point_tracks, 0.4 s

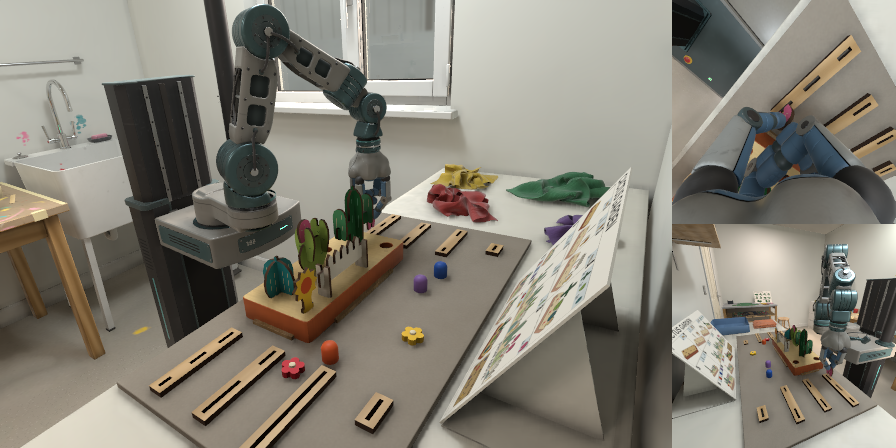R 89 -32 1076, 6 92 39, 82 18 -55, 1, tips 0 -10 157, -23 0 96, 0 11 158, 17 0 125. Base. Camera 477, -6 -92 -39
0: (368.1, 165.1, 1.030)
1: (366.0, 209.8, 1.082)
2: (373.2, 211.1, 1.070)
3: (0.000, -0.010, 0.157)
4: (-0.023, 0.000, 0.096)
5: (0.000, 0.011, 0.158)
6: (0.017, 0.000, 0.125)
base: (0.000, 0.000, 0.000)

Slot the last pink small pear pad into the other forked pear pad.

0: (348.8, 137.1, 0.973)
1: (347.7, 185.7, 1.025)
2: (354.5, 186.8, 1.014)
3: (0.000, -0.004, 0.154)
4: (-0.023, 0.000, 0.099)
5: (0.000, 0.003, 0.154)
6: (0.020, 0.000, 0.121)
